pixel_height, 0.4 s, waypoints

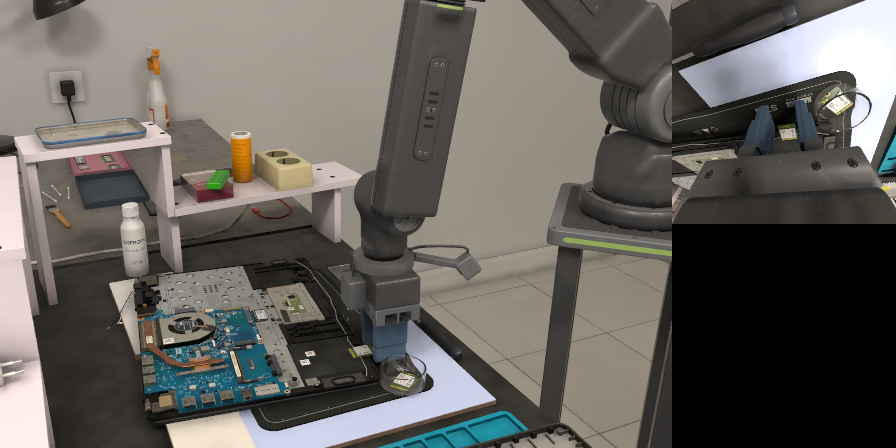R 56 448 757, 2 100 0, 29 0 -96, 29. Camera 477, 0 36 93, 100 0 0

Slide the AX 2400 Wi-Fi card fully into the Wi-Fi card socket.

R383341029500500500494
